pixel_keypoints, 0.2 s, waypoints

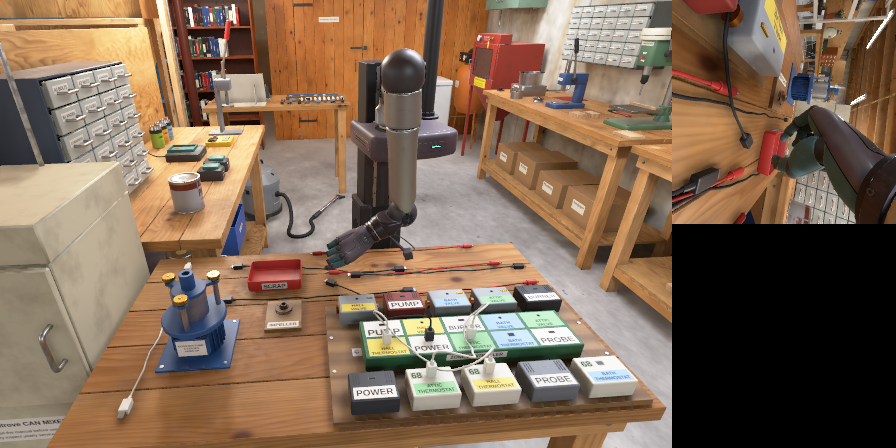R -9 108 1098, -62 40 67, -55 38 -74, 14, tips 16 27 125, 15 67 125, 6 44 74, -10 40 66, -22 39 60. Base. Camera 670, -1 -89 -45

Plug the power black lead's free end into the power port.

R524542510498562506493568512t500500500i500500500m500500500r500500500l500500499
